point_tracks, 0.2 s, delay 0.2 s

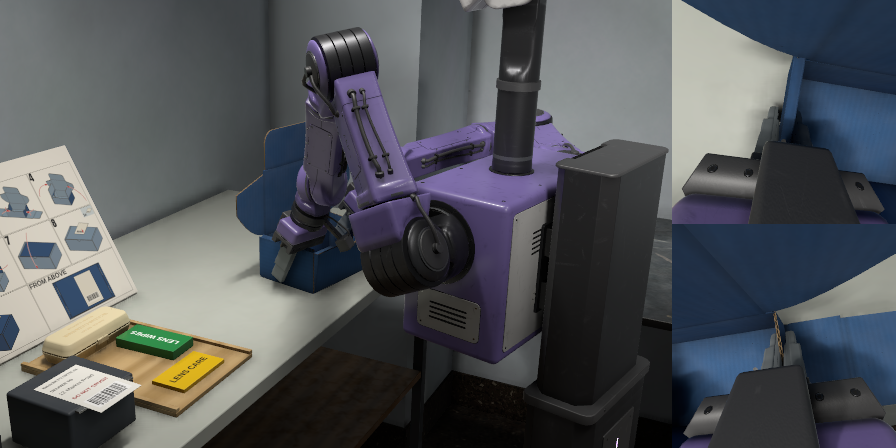R 12 18 1773, -48 64 60, 61 -25 75, 6. L -99 90 1605, -36 79 51, 63 -20 75, 16. Base. Camera 1475, 1 -95 -33
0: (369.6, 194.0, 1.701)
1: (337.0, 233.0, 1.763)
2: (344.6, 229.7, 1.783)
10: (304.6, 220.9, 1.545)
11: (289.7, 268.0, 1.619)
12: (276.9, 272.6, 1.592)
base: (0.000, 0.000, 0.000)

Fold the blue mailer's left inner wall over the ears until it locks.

0: (368.4, 194.6, 1.705)
1: (337.3, 233.4, 1.770)
2: (343.1, 231.0, 1.785)
10: (303.7, 222.7, 1.541)
11: (289.5, 267.4, 1.621)
12: (277.1, 272.7, 1.596)
